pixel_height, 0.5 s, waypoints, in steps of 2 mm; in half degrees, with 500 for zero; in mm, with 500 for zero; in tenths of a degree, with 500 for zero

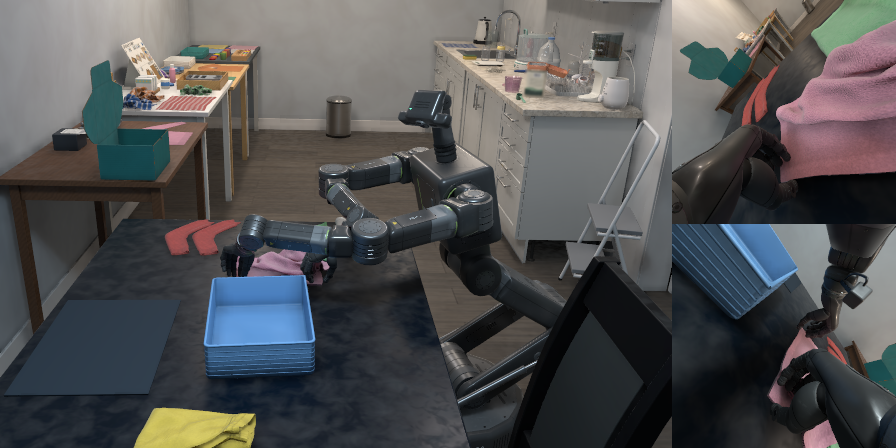R -30 856 1723, -9 97 23, -99 -7 -10, 26, tips 15 26 124, 21 67 125, 4 67 125, -13 66 122, -27 68 110. L -254 855 1723, -17 98 3, 36 9 -93, 28, tips 15 -26 124, 21 -68 126, 4 -68 125, -13 -67 122, -28 -69 109. Base. Camera 1632, 1 37 93, 100 -2 0

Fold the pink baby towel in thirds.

R316278387500500500474t502524493i500488497m500493498r500495500l500495500 L239277386500500500472t502477493i500513496m500507498r500505500l500506500 B500500500
